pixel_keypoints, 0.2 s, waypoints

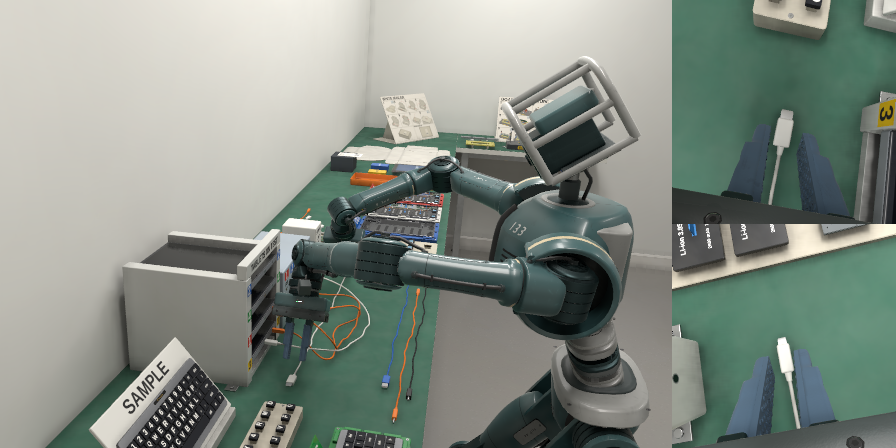R 31 106 1817, 8 67 74, 98 9 -18, 18. L -85 268 1299, -14 97 -19, -97 -10 20, 23. Base. Camera 1544, 4 -95 -31

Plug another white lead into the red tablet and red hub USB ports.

R507512500 L467606500 B500500500
